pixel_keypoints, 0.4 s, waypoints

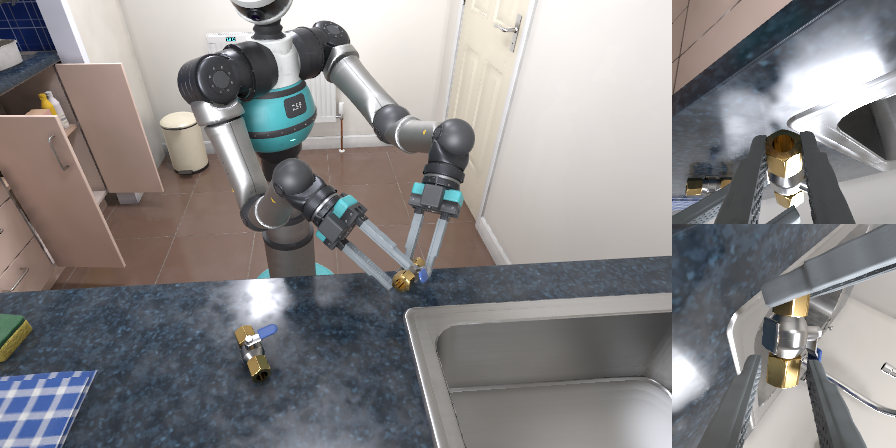R 93 75 632, 72 66 -20, 51 -71 -49, 37. L 136 72 680, -29 96 -6, 87 23 -44, 26. Camera 523, -2 -79 -61

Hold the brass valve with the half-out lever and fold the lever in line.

R487473503532563518550532507 L599460501585564507575559491
